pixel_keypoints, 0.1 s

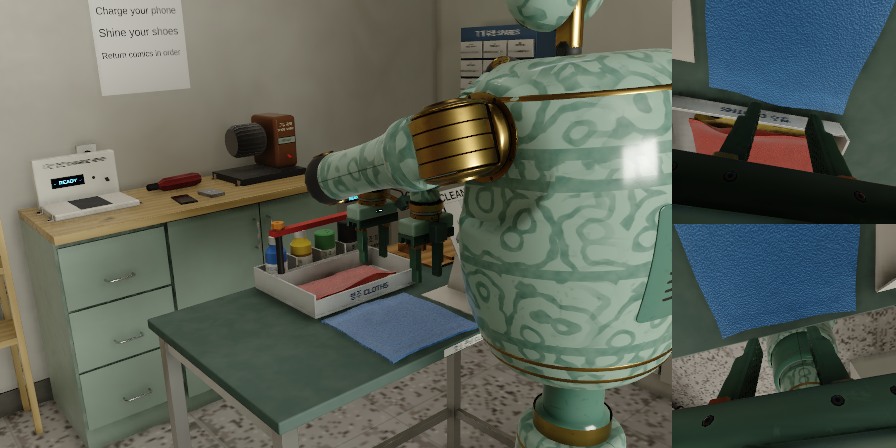R 187 101 1308, 5 96 27, 81 -19 55, 46. L 85 69 1443, 4 96 28, -81 19 -55, 46. Base. Camera 610, -5 -96 -27

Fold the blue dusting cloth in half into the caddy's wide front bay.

R587498504 L535476504525557504547548504 B500500500
